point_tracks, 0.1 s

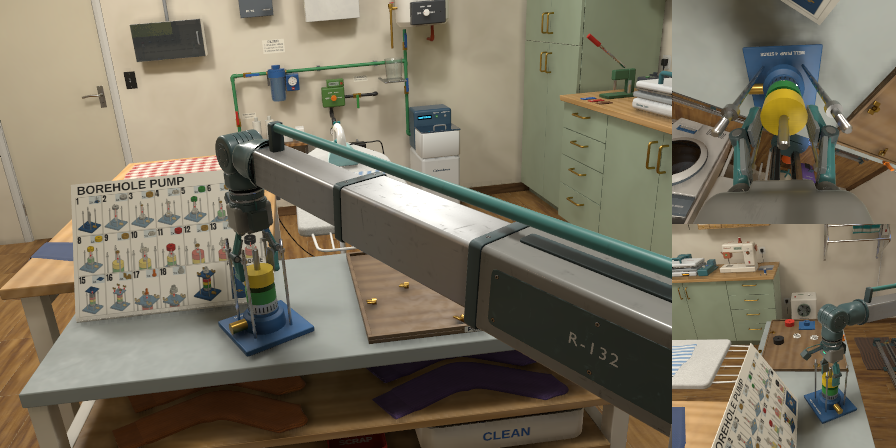R -149 85 1100, 8 94 34, 84 -25 48, 57. Camera 581, -8 -93 -35
0: (248.0, 208.1, 1.059)
1: (237.9, 273.5, 1.082)
2: (274.4, 262.0, 1.118)

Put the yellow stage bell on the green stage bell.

0: (248.7, 212.6, 1.062)
1: (239.6, 277.3, 1.086)
2: (273.9, 266.5, 1.120)
